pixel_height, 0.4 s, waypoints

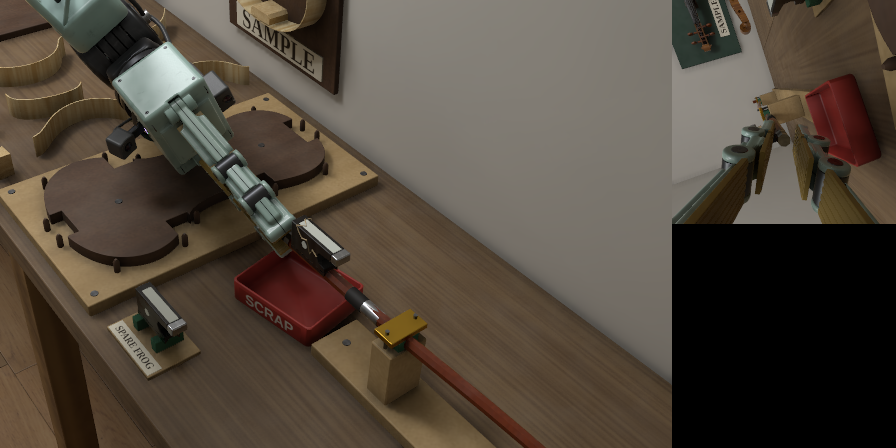R -33 581 694, 61 17 -77, 23 89 39, 24. Camera 657, 3 64 77, 100 -5 0

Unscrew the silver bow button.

R275224076469491540488
